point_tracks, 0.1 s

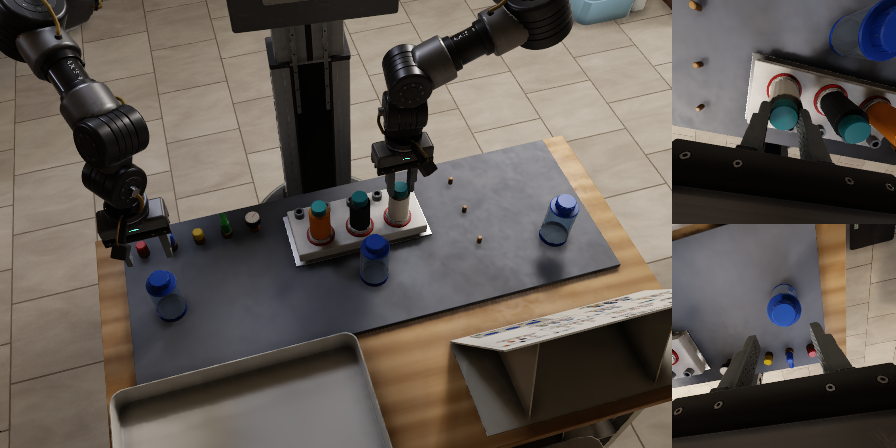R -335 54 1201, 2 59 81, -96 23 -14, 59. L 130 -74 1358, 4 62 78, -96 23 -14, 31. Base. Camera 1200, -3 -59 -81
0: (129.2, 212.7, 1.104)
1: (169.4, 248.1, 1.206)
2: (125.3, 258.5, 1.195)
10: (401.8, 143.6, 1.264)
11: (387.5, 189.0, 1.354)
12: (411.5, 183.4, 1.361)
base: (0.000, 0.000, 0.000)

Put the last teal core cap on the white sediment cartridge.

0: (129.0, 212.8, 1.104)
1: (169.2, 248.2, 1.206)
2: (125.1, 258.6, 1.195)
10: (402.7, 145.8, 1.263)
11: (394.5, 187.8, 1.358)
12: (403.9, 185.6, 1.361)
